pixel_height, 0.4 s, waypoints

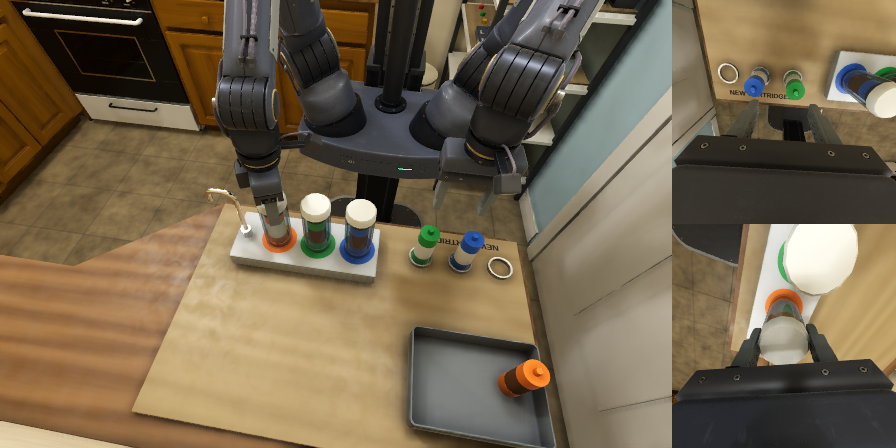R -119 505 404, 0 100 0, 25 0 -97, 57. L 215 444 361, 0 100 0, -99 0 15, 64. Base. Camera 660, 1 81 58, 100 -1 0

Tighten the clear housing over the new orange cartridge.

R271205154500600500490 L459204216 B500500500
